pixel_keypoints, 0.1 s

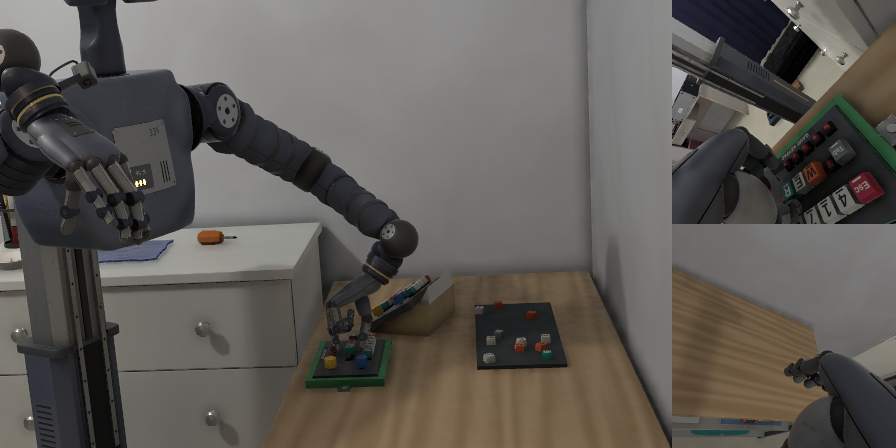R -268 4 1205, 7 98 21, 85 5 -53, 96, tips 15 -12 123, 21 106 124, 4 106 125, -13 107 122, -28 104 102. L 26 229 1979, 5 100 -5, 99 -5 -8, 10, tips 14 -29 124, 15 -64 125, 6 -44 69, -10 -41 62, -21 -39 56. Base. Camera 675, -7 -98 -21

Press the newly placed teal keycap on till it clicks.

R256349500 L508576498522670499501671499t501507500i499493500m500500502r500500502l500500502 B500500500
